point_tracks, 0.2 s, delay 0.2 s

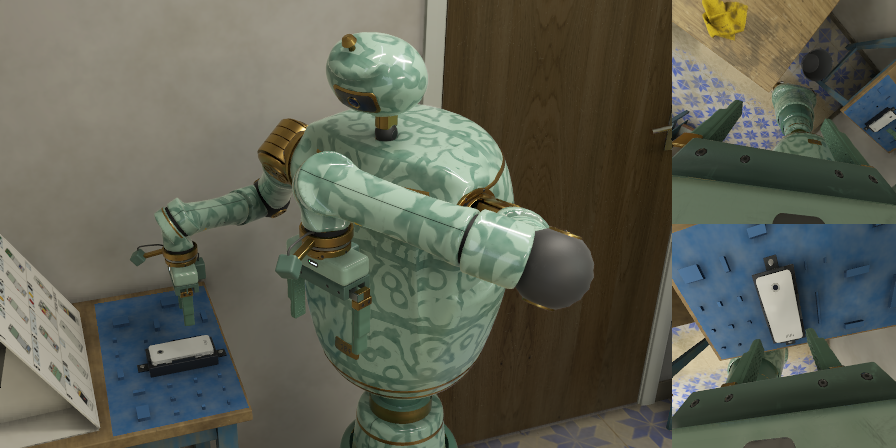R -310 180 1745, 1 89 45, -31 -43 85, 60. L -11 137 1138, 1 89 46, -69 -32 64, 110. Base. Camera 1074, -1 -89 -45
0: (180.2, 259.6, 1.691)
1: (188.6, 320.1, 1.711)
2: (182.4, 300.2, 1.779)
10: (325.6, 246.4, 1.083)
11: (294.9, 305.5, 1.180)
12: (361.1, 344.1, 1.096)
base: (0.000, 0.000, 0.000)

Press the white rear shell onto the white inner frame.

done
